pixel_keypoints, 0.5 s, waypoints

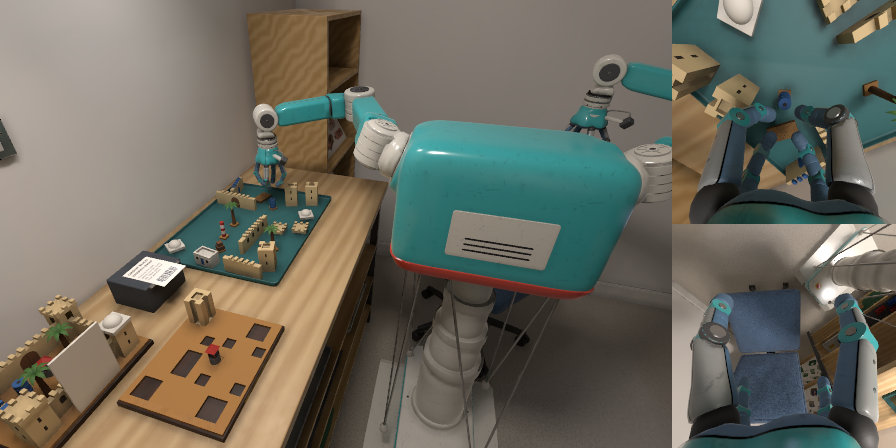R 674 -201 1009, -1 84 54, -96 -16 22, 126, tips 0 -73 123, 72 0 123, 0 72 123, -72 0 123. L -213 -134 1180, -2 84 54, -9 53 -84, 32, tips 0 25 122, 21 0 122, 0 -21 122, -21 0 122. Base. Camera 632, 1 -84 -54

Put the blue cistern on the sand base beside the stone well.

R755327500 L432385500433444497436431504t500499501i503500500m500497501r498500500 B500500500
